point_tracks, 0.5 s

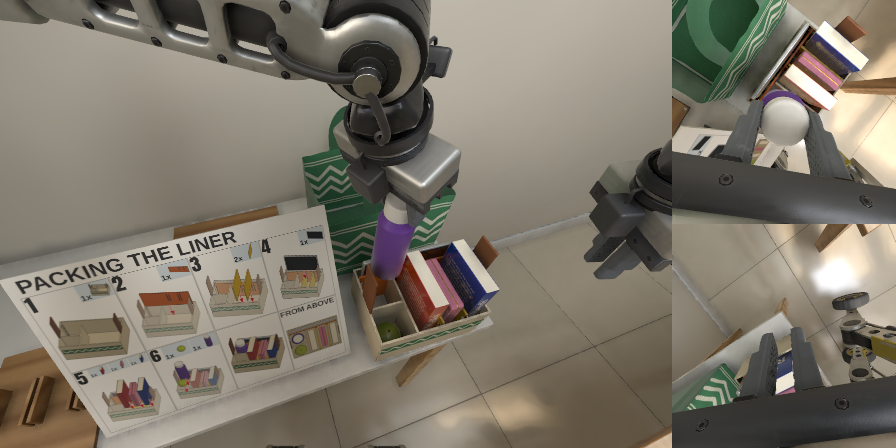R 341 49 356, 17 64 75, -5 77 -64, 15. L 80 -24 346, 27 43 86, 65 58 -49, 39. Base. Head 0 50. Camera 574, 0 -64 -77
0: (670.4, 194.2, 0.266)
1: (594.6, 250.4, 0.367)
2: (609.9, 273.5, 0.345)
10: (389.6, 137.0, 0.243)
11: (418.4, 217.5, 0.332)
12: (382.3, 191.5, 0.361)
base: (0.000, 0.000, 0.000)
head: (0.000, 0.872)

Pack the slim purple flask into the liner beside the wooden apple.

10: (376.3, 213.6, 0.319)
11: (400.1, 260.3, 0.410)
12: (376.1, 240.1, 0.434)
